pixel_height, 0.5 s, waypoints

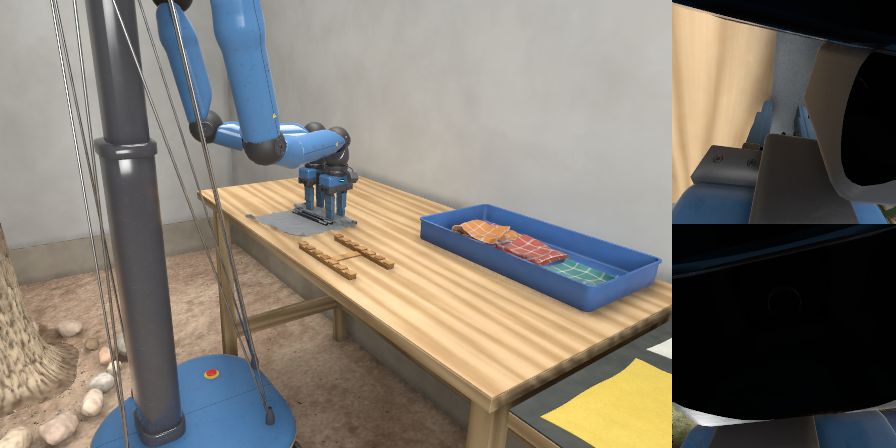R 5 452 1419, 0 100 2, 73 -1 68, 33. L -60 452 1506, 1 100 -1, -73 0 -68, 32. Base. Camera 478, 0 32 95, 100 -1 0

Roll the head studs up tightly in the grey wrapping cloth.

R333213025499500501511 L313204025500499500512 B500500500
